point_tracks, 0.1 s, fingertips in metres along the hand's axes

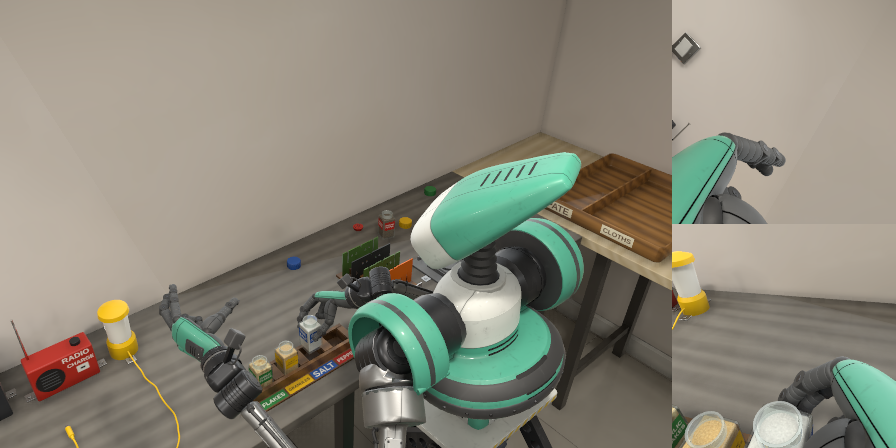R -66 260 1458, -50 86 9, -62 -43 66, 38, tips 15 19 124, 23 72 125, 6 72 125, -10 43 56, -22 42 51. L -252 140 1120, 5 -57 82, 98 17 6, 96, tips 15 12 123, 23 -106 124, 6 -106 125, -10 -40 66, -21 -39 60. Base. Camera 1130, 0 -83 -56
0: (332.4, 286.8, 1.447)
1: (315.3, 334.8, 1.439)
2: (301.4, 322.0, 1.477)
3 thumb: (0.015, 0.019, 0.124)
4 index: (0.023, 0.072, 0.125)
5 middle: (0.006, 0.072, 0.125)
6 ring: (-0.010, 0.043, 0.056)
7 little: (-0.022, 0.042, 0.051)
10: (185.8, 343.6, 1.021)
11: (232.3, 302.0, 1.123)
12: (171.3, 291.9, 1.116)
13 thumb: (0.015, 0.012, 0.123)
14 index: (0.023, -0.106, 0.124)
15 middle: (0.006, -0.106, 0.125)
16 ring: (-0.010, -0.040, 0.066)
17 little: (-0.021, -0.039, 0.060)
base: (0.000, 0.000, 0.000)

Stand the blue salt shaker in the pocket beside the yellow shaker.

0: (332.6, 287.7, 1.448)
1: (313.7, 334.0, 1.444)
2: (303.3, 324.5, 1.473)
3 thumb: (0.018, 0.047, 0.116)
4 index: (0.022, 0.056, 0.121)
5 middle: (0.005, 0.057, 0.120)
7 little: (-0.021, 0.042, 0.051)
10: (185.8, 343.7, 1.021)
11: (232.3, 302.1, 1.123)
12: (171.3, 291.9, 1.116)
15 middle: (0.005, -0.106, 0.125)
